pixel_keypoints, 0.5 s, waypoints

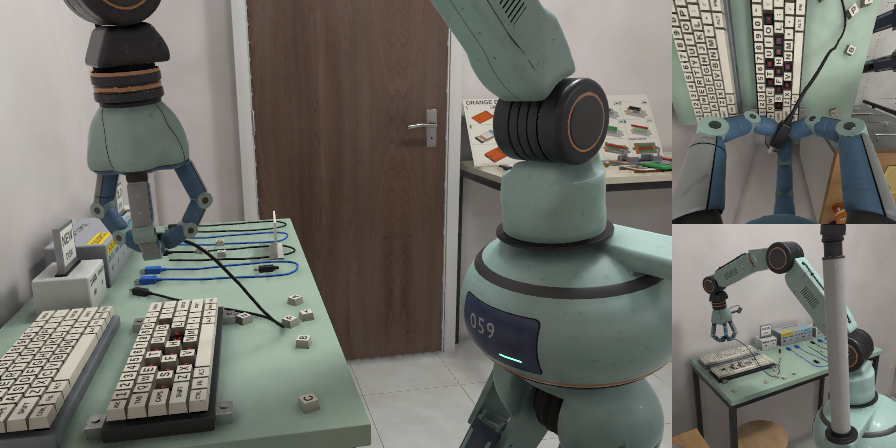R -179 28 568, 5 93 36, 94 8 -32, 12, tips 0 -16 133, 11 7 131, -10 7 131. Base. Camera 1173, -2 -97 -23

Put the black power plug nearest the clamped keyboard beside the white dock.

R326247621334413600346415602t500506496i500496499m501497499 B500500500
